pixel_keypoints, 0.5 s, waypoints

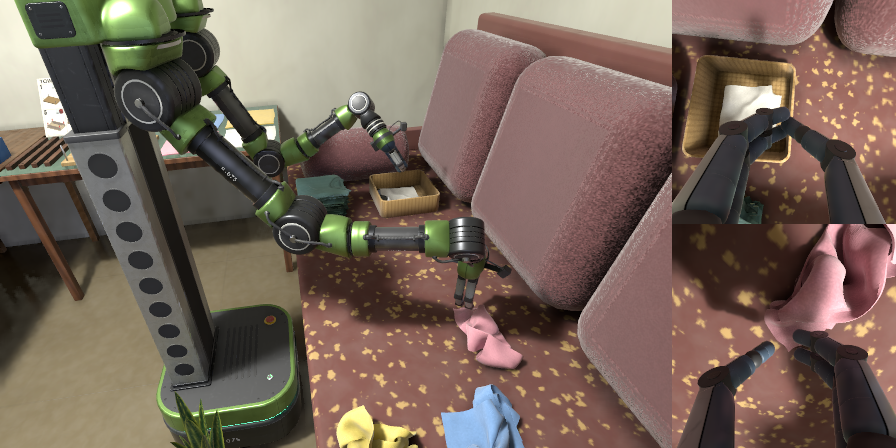R 322 178 975, 11 83 55, -53 52 -67, 20, tips 0 -19 145, 12 18 147, -12 18 147. L 216 -187 1314, 56 65 52, 14 54 -83, 0, tips 0 6 144, 12 -2 146, -12 -2 146. Base. Camera 1454, -5 -84 -55

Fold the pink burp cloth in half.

R635553504636607494625614513t500500500i500500500m500500500 L546372500t500501499i500500500m500501500 B500500500
